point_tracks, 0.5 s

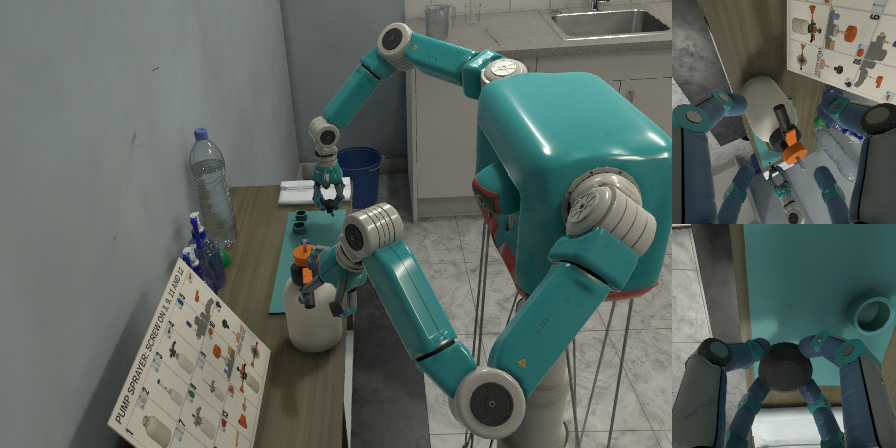R -18 -58 1795, 6 85 52, -69 -34 64, 36, tips 0 -23 123, 25 0 123, 0 26 123, -25 0 122. L -17 112 1125, -33 49 81, -80 31 -52, 80, tips 0 47 123, 46 0 123, 0 -46 123, -47 0 123. Base. Camera 981, -8 -84 -53
0: (325.5, 163.6, 1.732)
1: (335.6, 205.6, 1.777)
2: (321.8, 199.1, 1.813)
3: (0.000, -0.023, 0.123)
4: (0.025, 0.000, 0.123)
5: (0.000, 0.026, 0.123)
6: (-0.025, 0.000, 0.122)
10: (349.4, 257.0, 1.028)
11: (301.6, 298.0, 1.099)
12: (347.8, 277.3, 1.150)
13: (0.000, 0.047, 0.123)
14: (0.046, 0.000, 0.123)
15: (0.000, -0.046, 0.123)
16: (-0.047, 0.000, 0.123)
base: (0.000, 0.000, 0.000)

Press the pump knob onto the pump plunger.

0: (319.0, 163.5, 1.610)
1: (328.9, 207.4, 1.660)
2: (316.9, 202.9, 1.685)
3: (0.000, -0.010, 0.116)
4: (0.005, 0.000, 0.114)
5: (0.000, 0.004, 0.113)
6: (-0.006, 0.000, 0.114)
10: (349.3, 257.0, 1.028)
11: (301.5, 298.1, 1.099)
12: (347.8, 277.3, 1.151)
14: (0.047, 0.000, 0.123)
15: (0.000, -0.047, 0.123)
